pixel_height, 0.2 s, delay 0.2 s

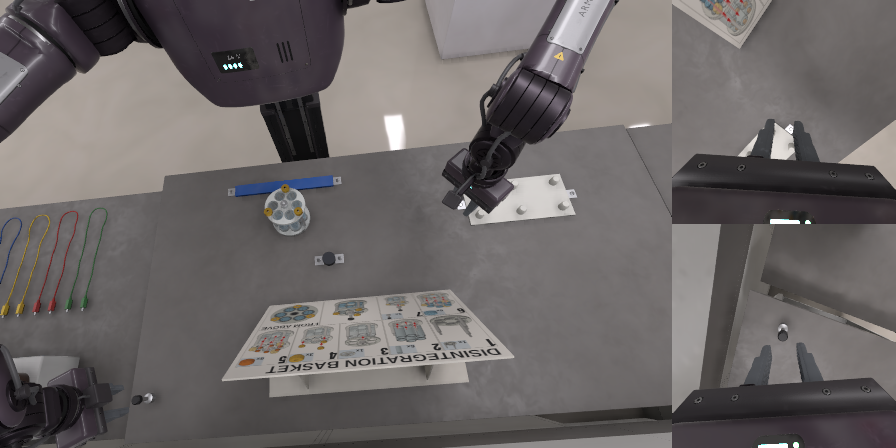R -474 677 -59, 0 100 0, -48 0 88, 33. L 204 634 306, 0 100 0, -65 0 76, 25. Base. Camera 790, -8 92 39, 100 9 0

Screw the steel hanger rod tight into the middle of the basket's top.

R124399091 L461203156500500500500 B500500500
